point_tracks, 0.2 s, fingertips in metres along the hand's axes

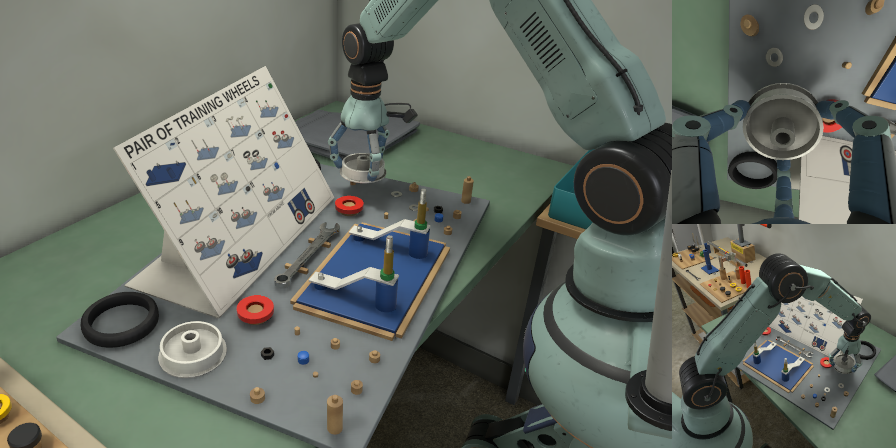R 56 -124 1254, -1 84 54, -66 40 -64, 81, tips 0 -50 147, 42 24 146, -41 24 146. Base. Camera 644, 0 -85 -53
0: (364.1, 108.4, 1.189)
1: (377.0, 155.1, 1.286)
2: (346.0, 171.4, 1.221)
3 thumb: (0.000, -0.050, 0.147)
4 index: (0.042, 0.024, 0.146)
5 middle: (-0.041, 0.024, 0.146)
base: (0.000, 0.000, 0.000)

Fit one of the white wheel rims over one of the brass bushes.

0: (373.9, 103.3, 1.138)
1: (387.9, 155.4, 1.223)
2: (353.8, 166.3, 1.180)
3 thumb: (0.000, -0.038, 0.146)
4 index: (0.025, 0.014, 0.144)
5 middle: (-0.024, 0.014, 0.143)
